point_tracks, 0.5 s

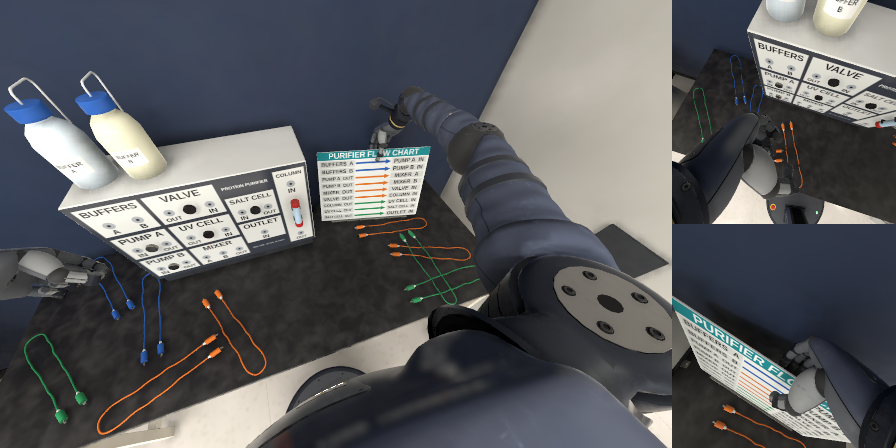R 144 -252 824, -18 82 54, -21 -57 79, 40, tips 15 19 124, 21 75 125, 4 74 126, -13 75 121, -28 77 110. L -398 88 392, 66 36 66, 69 7 -72, 21, tips 17 -21 107, 17 -71 108, 6 -43 74, -10 -40 66, -21 -39 60. Base. Head -28 51. Camera 763, 0 -62 -78
0: (384.0, 119.6, 0.758)
1: (377.0, 157.3, 0.800)
2: (371.3, 151.9, 0.847)
3: (0.015, 0.019, 0.124)
4: (0.021, 0.075, 0.125)
5: (0.004, 0.074, 0.126)
6: (-0.013, 0.075, 0.121)
7: (-0.028, 0.077, 0.110)
10: (-6.0, 254.5, 0.313)
11: (107.4, 275.9, 0.378)
12: (108.4, 270.5, 0.407)
13: (0.017, -0.021, 0.107)
14: (0.017, -0.071, 0.108)
15: (0.006, -0.043, 0.074)
16: (-0.010, -0.040, 0.066)
17: (-0.021, -0.039, 0.060)
base: (0.000, 0.000, 0.000)
head: (-0.481, 0.897)

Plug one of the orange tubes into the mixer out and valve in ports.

0: (385.5, 102.6, 0.728)
1: (378.2, 142.7, 0.769)
2: (372.2, 137.9, 0.817)
3: (0.015, 0.020, 0.124)
10: (-6.2, 254.6, 0.313)
11: (107.2, 276.0, 0.378)
12: (108.3, 270.5, 0.407)
14: (0.017, -0.072, 0.108)
head: (-0.479, 0.898)
